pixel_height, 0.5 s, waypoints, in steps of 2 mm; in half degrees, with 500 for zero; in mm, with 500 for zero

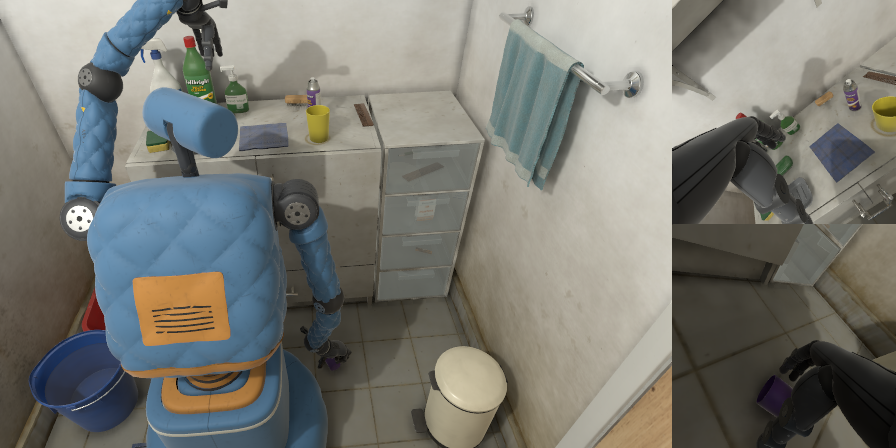R -37 1459 883, -12 99 -6, 87 13 47, 80, tips 17 -9 123, 27 88 125, 6 88 125, -13 40 67. L -338 397 1140, 0 100 -5, 8 -5 -100, 96, tips 17 13 122, 29 -106 123, 6 -107 125, -18 -107 121. Camera 1501, -1 66 76, 100 2 0

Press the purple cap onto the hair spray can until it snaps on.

R332361015500500500492t500500500i500491500m500491500r500500501
